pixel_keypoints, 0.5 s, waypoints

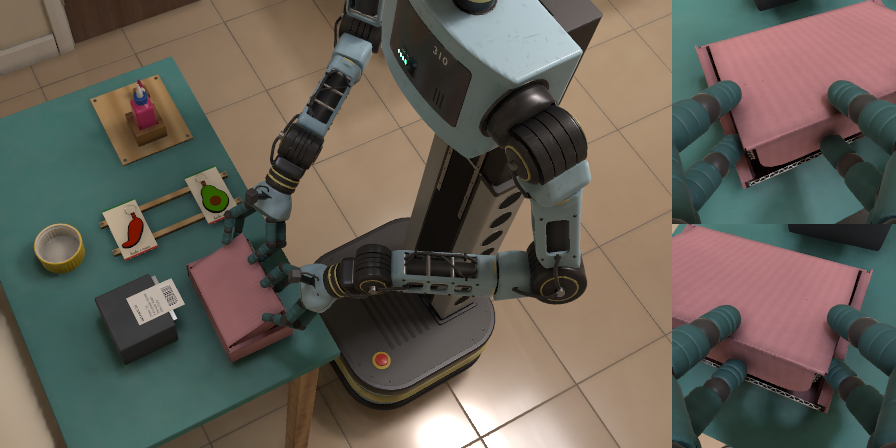R -170 44 1646, -48 84 25, -77 -54 34, 48, tips 19 -32 131, 19 32 131, -19 32 131, -19 -32 131. L -112 142 1596, -80 30 53, -8 -91 40, 48, tips 19 32 131, 19 -32 131, -19 -32 131, -19 32 131. Base. Camera 1574, 7 -48 -87

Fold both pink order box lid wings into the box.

R439451500427544513398510512t500499500i500500500m500492499r500501500 L490590500444597509447652504t499500500i500499500m500507499r500498500 B500500500
